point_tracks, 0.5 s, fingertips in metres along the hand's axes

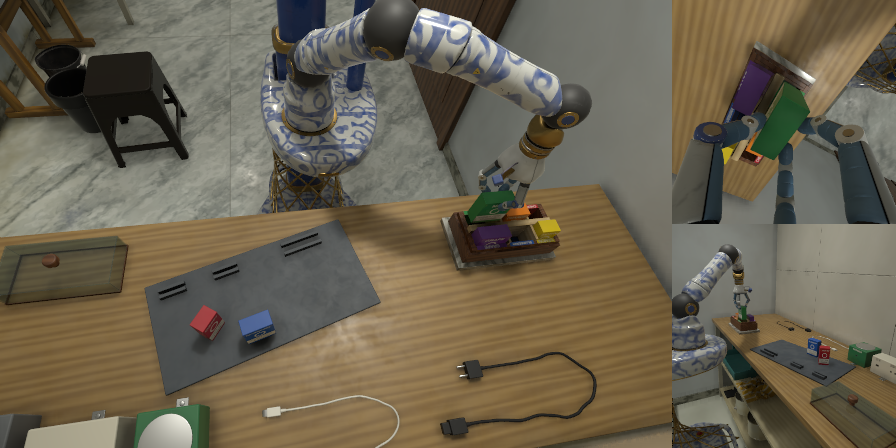R 375 -68 823, -8 53 84, -15 -84 52, 36, tips 0 -31 147, 19 14 145, -19 14 145. Base. Camera 1610, 6 -50 -87
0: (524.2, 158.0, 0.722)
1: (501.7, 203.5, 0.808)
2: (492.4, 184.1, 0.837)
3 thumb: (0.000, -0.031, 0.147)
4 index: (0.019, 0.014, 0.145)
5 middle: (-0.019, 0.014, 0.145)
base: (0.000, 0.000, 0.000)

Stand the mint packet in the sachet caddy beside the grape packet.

0: (521.9, 161.9, 0.731)
1: (498.7, 203.9, 0.822)
2: (491.9, 189.6, 0.843)
3 thumb: (0.000, -0.024, 0.144)
4 index: (0.018, 0.010, 0.143)
5 middle: (-0.016, 0.009, 0.144)
